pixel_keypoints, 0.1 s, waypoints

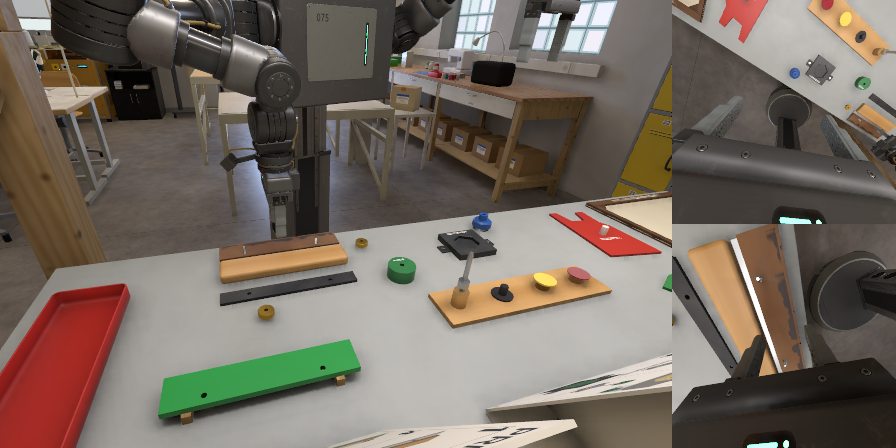R -120 -1 713, -3 87 49, -29 -47 83, 55. L 407 -337 685, -3 87 49, -81 26 -52, 110. Camera 414, 3 -87 -49

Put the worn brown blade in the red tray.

R439429516446522514440497513 L722143500684248499716247501
